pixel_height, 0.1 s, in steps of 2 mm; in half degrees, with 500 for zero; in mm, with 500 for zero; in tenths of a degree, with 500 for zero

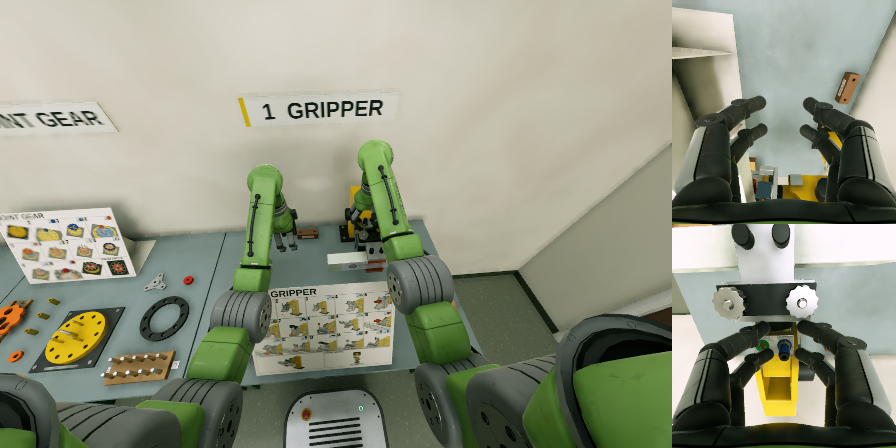R 101 561 489, 1 100 2, -100 1 -8, 29, tips 18 -22 146, 18 22 147, -18 20 146, -18 -21 147. L -155 603 452, 6 100 4, -14 -3 99, 40, tips 18 28 147, 18 -28 147, -18 -28 147, -18 28 146. Base. Camera 1615, 0 76 65, 100 0 0

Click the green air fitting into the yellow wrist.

R366221529500500500499t500500500i500500500m500500500r500500500 L288239506500500500501t500500500i500500500m500500500r500500500 B500500500
